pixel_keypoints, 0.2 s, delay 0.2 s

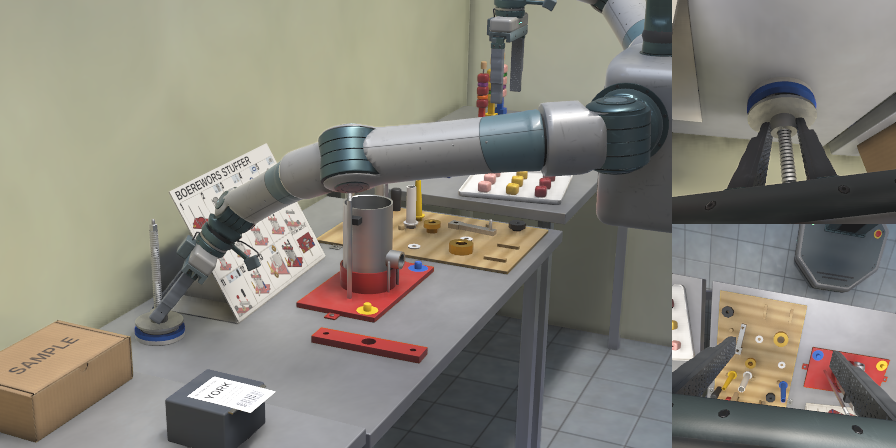R 372 -289 2394, 1 95 32, -43 29 -85, 128. L -342 169 2119, -61 75 24, 3 32 -95, 33. Camera 884, 0 -95 -32

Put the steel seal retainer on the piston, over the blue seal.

R670220500678293500658312500 L359567501323643504325630499
